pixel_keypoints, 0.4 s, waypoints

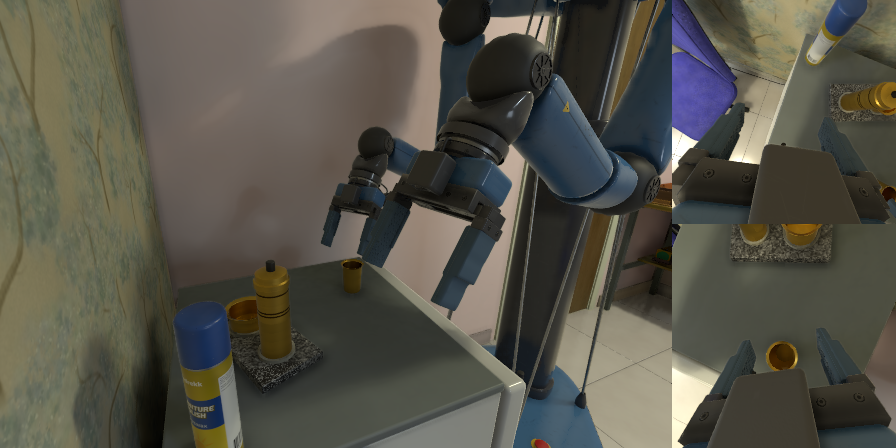R 18 42 676, -30 95 -13, -82 -18 55, 78. L 73 49 338, -45 89 1, -52 -27 81, 94. Base. Camera 361, -1 -95 -32

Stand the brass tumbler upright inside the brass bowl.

R542444533543529533507514540 L623413499536542501615607499 B500500500
